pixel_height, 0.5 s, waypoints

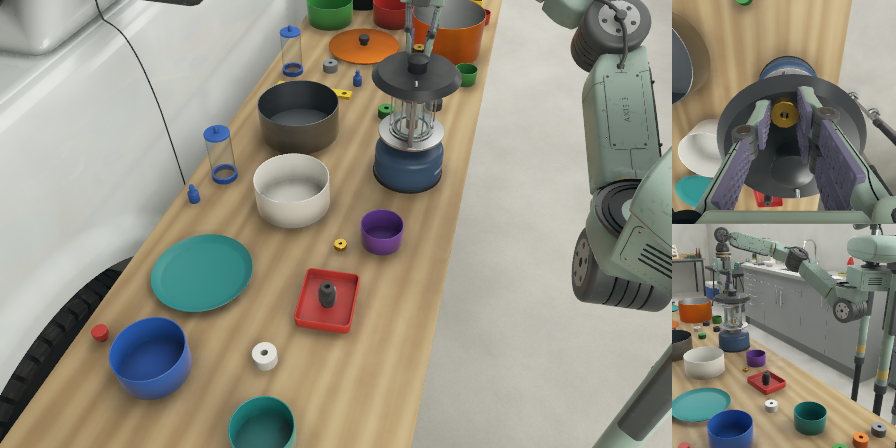R 160 568 1063, 0 100 0, 96 1 -28, 24. Base. Camera 847, -1 71 70, 100 1 0

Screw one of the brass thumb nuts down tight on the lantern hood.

R419044278499631500498 B500500500
